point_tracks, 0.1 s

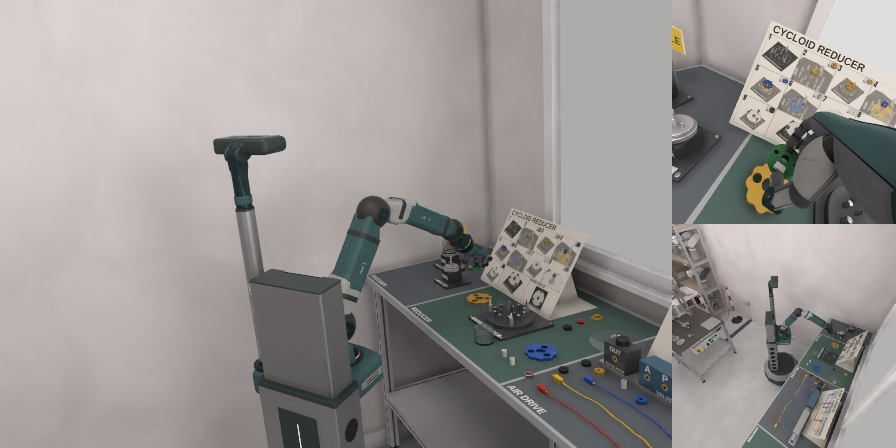R 491 162 2106, 2 82 58, 97 -16 19, 26, tips 17 19 106, 16 75 107, 6 45 63. Base. Camera 906, -11 -96 -28
0: (477.4, 241.7, 2.037)
1: (467.5, 269.9, 2.101)
2: (479.4, 267.6, 2.110)
3: (0.017, 0.019, 0.106)
4: (0.016, 0.075, 0.107)
5: (0.006, 0.045, 0.063)
base: (0.000, 0.000, 0.000)

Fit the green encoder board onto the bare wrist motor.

0: (470.6, 236.7, 2.093)
1: (462.3, 264.1, 2.157)
2: (469.8, 262.5, 2.166)
3: (0.017, 0.025, 0.105)
4: (0.017, 0.069, 0.106)
